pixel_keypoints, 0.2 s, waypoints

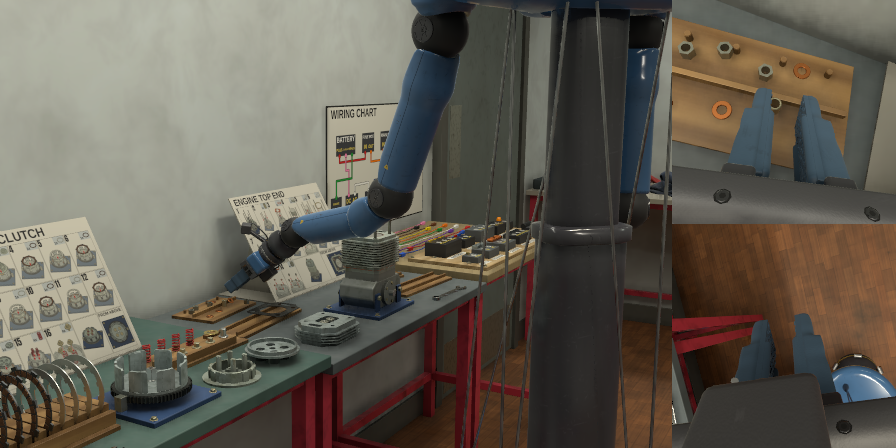R 730 -74 2162, 16 76 63, 80 27 -53, 17. L -256 153 2139, -72 59 36, 34 -16 93, 20. Base. Camera 1349, 0 -99 -17

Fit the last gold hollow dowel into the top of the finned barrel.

R788397500 L425554501396593501389598501 B500500500
